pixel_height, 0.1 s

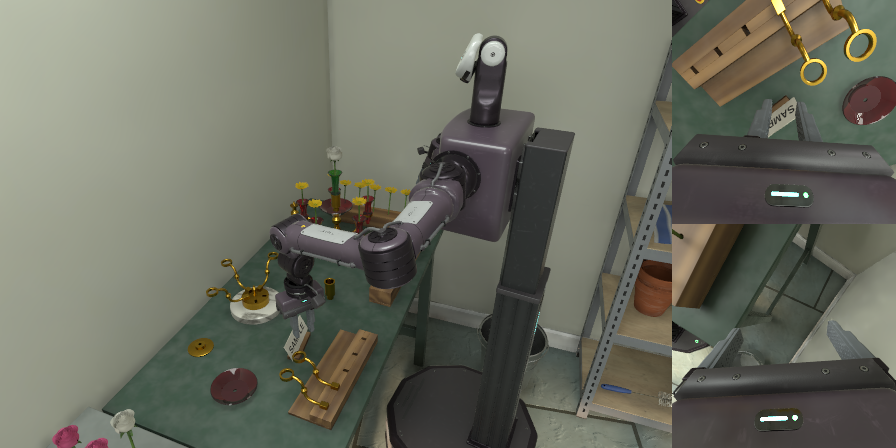R 341 894 1791, -36 93 -10, -26 0 97, 110. L -105 845 917, 2 100 -1, -87 1 -50, 30. Base. Camera 984, -1 51 86, 100 3 0

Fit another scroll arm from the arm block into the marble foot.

R424187090 L314339139499471499500 B500500500
